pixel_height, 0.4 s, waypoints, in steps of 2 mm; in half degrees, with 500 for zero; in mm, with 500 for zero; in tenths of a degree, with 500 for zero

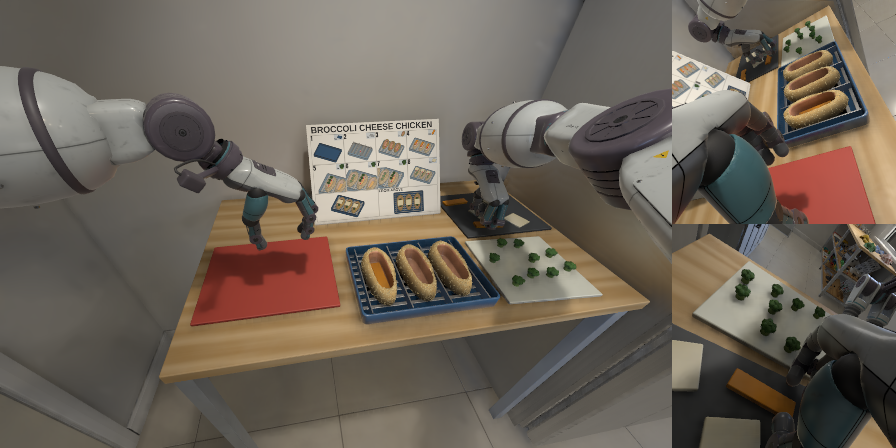R 445 481 630, 0 100 0, 3 0 -100, 20, tips 24 30 133, 25 86 135, 9 54 92. L -106 337 395, -1 100 -1, -90 -1 -43, 67, tips 22 -14 153, 30 -101 155, 6 -102 155. Base. Camera 1366, 0 62 79, 100 0 0

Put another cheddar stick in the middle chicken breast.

R478224435500500500501t500500500i499500500m500500500 L282234515500500500501t500500500i500500500m500499500 B500500500
